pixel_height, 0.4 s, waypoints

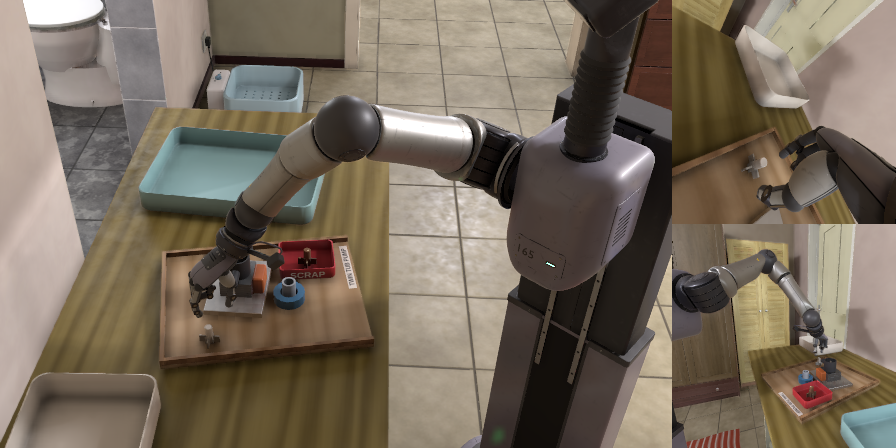R -204 988 1023, 1 100 0, -89 1 -46, 27, tips 13 12 104, 13 66 106, 5 37 62, -9 34 55. Base. Camera 1070, 1 62 79, 100 -1 0

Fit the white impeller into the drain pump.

R206320064500500501501t500501500i500500500m500500500r500500499 B500500500
